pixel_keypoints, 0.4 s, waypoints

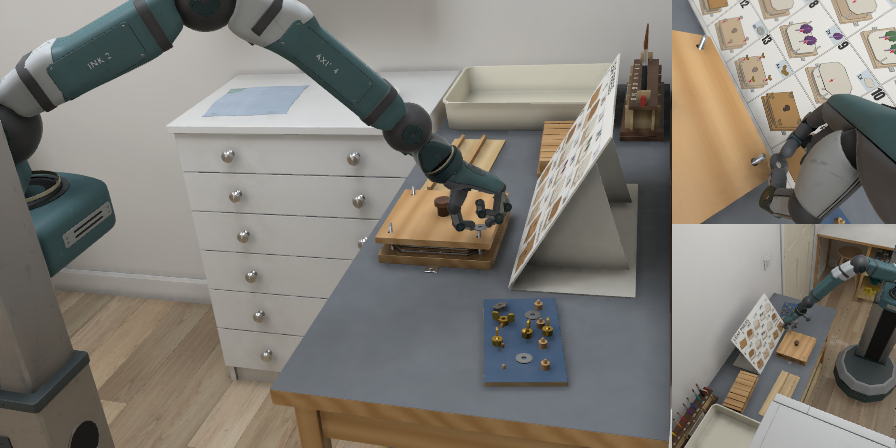R 241 11 1365, 12 89 44, 98 -18 9, 8, tips 18 30 107, 18 62 109, 6 45 64. Base. Camera 711, -12 -89 -44

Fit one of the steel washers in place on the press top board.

R639407509636507508647504508t500503498i501494497m500500500 B499500500
